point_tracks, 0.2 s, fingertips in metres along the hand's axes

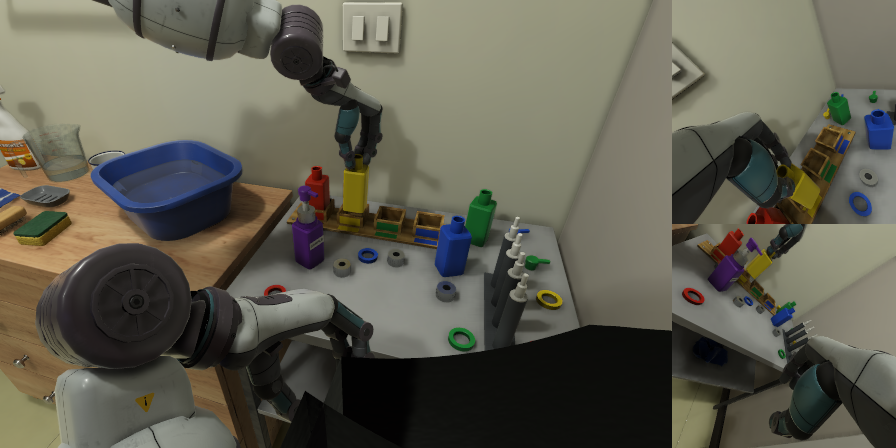R -12 186 428, 37 85 38, 68 -52 52, 50, tips 22 23 154, 30 93 155, 6 93 154. L 44 -136 765, 2 83 55, -73 39 -56, 13, tips 22 -38 153, 30 -75 154, 5 -69 154. Base. Camera 1306, -2 -82 -57
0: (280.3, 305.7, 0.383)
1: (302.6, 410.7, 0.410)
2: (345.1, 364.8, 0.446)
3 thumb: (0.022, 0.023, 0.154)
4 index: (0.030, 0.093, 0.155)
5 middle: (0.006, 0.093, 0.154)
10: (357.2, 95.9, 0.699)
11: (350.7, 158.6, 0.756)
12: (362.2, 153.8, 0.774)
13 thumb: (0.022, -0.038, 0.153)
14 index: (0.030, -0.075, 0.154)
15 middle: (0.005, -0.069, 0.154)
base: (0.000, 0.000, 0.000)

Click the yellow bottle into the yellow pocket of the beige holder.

0: (280.3, 305.5, 0.383)
1: (302.4, 410.6, 0.410)
2: (345.1, 364.6, 0.447)
4 index: (0.030, 0.092, 0.155)
5 middle: (0.006, 0.094, 0.154)
10: (353.6, 96.2, 0.728)
11: (349.8, 155.5, 0.790)
12: (356.6, 152.7, 0.801)
13 thumb: (0.023, -0.053, 0.149)
14 index: (0.030, -0.065, 0.151)
15 middle: (0.006, -0.064, 0.152)
